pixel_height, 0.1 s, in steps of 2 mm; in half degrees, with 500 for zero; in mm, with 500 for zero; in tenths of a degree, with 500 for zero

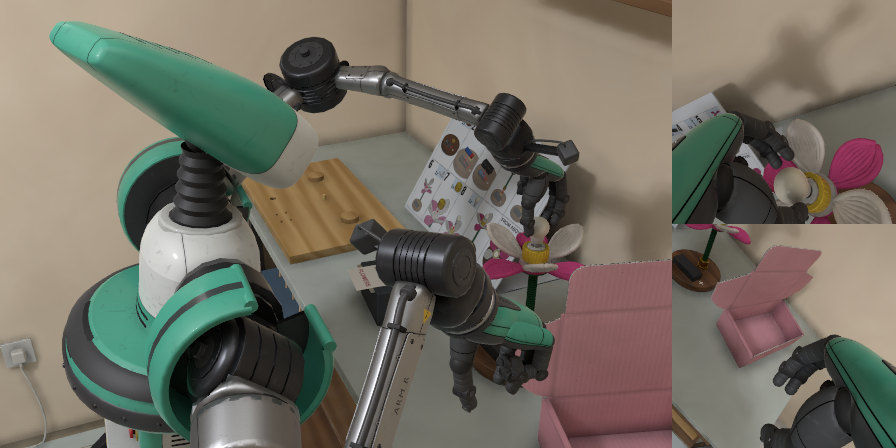R 135 513 592, 0 100 -1, 81 1 59, 37, tips 15 21 124, 24 73 126, 6 73 126, -10 40 66, -21 39 60. L 305 582 1061, 0 100 -2, -74 -1 -68, 42, tips 15 -18 124, 24 -75 125, 6 -75 125, -10 -40 66, -21 -39 60. Base. Camera 1649, -2 47 88, 100 4 0

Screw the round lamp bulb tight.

R488387568500500500501t500500500i501499500r500500500l500500500 L539222533501442501500t500501500i500500500m500500500r500500500l500500500 B500500500
